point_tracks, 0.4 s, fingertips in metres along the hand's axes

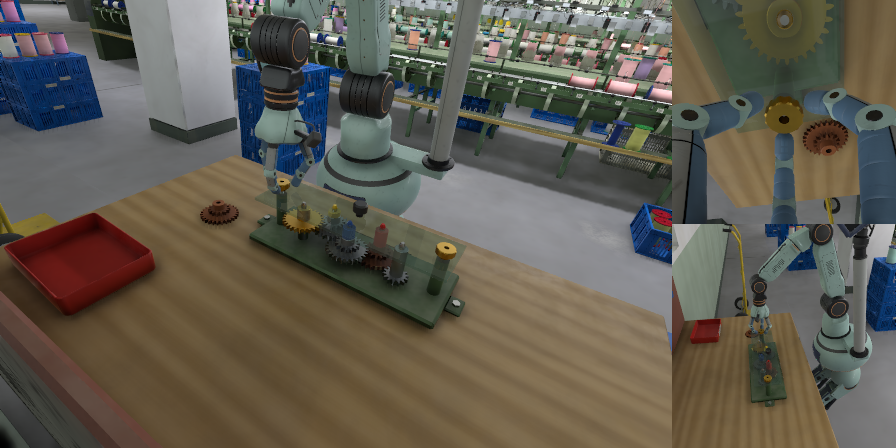R -110 -87 710, -8 83 55, -96 8 -26, 39, tips 0 -27 147, 24 14 147, -23 14 147. Base. Camera 446, 8 -83 -55
0: (280.4, 120.9, 0.644)
1: (295.1, 179.1, 0.718)
2: (265.8, 180.6, 0.703)
3 thumb: (0.000, -0.027, 0.147)
4 index: (0.024, 0.014, 0.147)
5 middle: (-0.023, 0.014, 0.147)
base: (0.000, 0.000, 0.000)

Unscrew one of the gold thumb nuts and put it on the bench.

0: (280.1, 121.1, 0.643)
1: (291.8, 184.8, 0.697)
2: (270.0, 175.2, 0.724)
5 middle: (-0.024, 0.014, 0.147)
